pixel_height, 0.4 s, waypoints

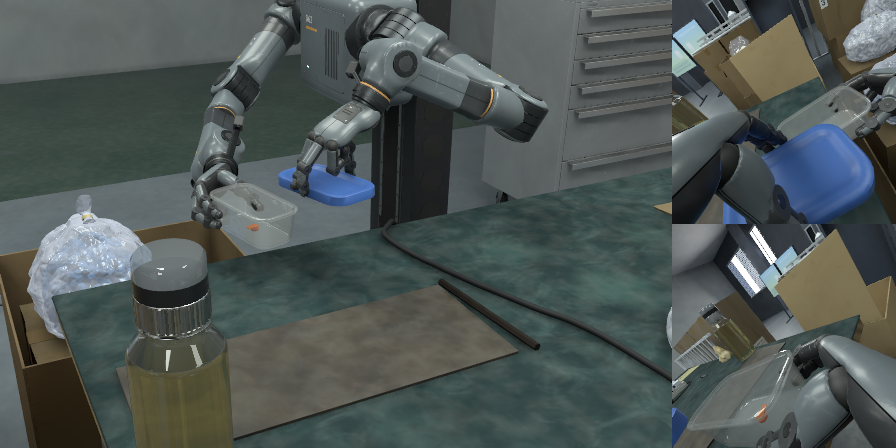R -173 538 1290, 64 29 -71, -74 -1 -67, 70, tips 16 5 124, 28 92 125, 6 90 124, -13 42 57. L -16 464 1255, -12 99 8, 74 3 67, 94, tips 17 8 123, 29 -103 125, 6 -101 125, -14 -43 57. Camera 623, 0 40 92, 100 0 0

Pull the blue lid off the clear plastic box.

R236209085500500500485t502534496i499483500m500481497r500500500 L355210099501500498485t501482503i501507502m499512501r500500500
